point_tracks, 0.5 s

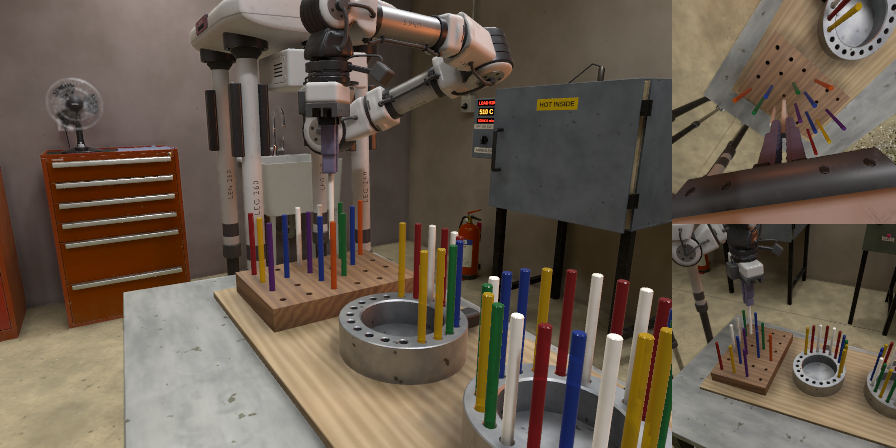R -9 -92 703, 1 97 23, -18 23 -96, 7. Base. Camera 289, -2 -97 -23
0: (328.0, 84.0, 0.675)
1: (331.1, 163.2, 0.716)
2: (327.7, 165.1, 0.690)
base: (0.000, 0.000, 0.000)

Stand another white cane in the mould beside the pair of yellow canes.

0: (338.3, 21.3, 0.601)
1: (340.8, 113.6, 0.640)
2: (338.3, 113.7, 0.620)
